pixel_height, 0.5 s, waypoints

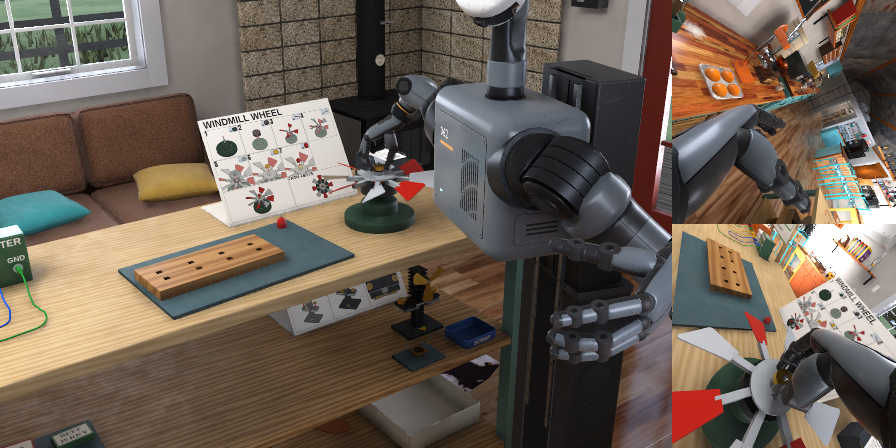R 95 615 1909, 0 100 -1, -99 0 13, 21, tips 17 29 123, 25 66 124, 6 68 123, -13 41 58. L 224 365 708, -98 1 22, 20 -34 92, 96, tips 17 13 122, 29 -106 124, 6 -107 125, -18 -107 121. Base. Camera 772, -1 38 93, 100 3 0

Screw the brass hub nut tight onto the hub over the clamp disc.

R378164157500620500486t502517495i499491498m500491497r500500500 L561283408500500500500 B500500500
